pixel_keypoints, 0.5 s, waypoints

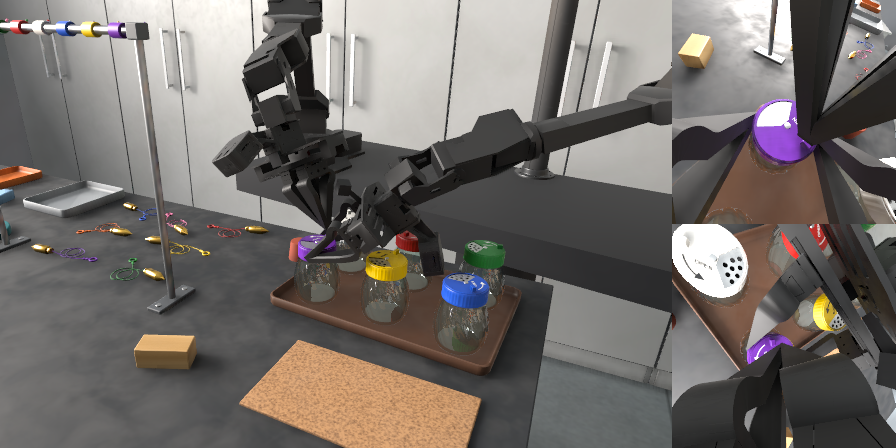R -17 -3 651, 36 92 15, 68 -15 -72, 0. L -22 34 659, -76 52 38, 20 -38 91, 51. Camera 363, 2 -92 -39

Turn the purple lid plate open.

R457371502486499501496495501 L554465499487522493477551506
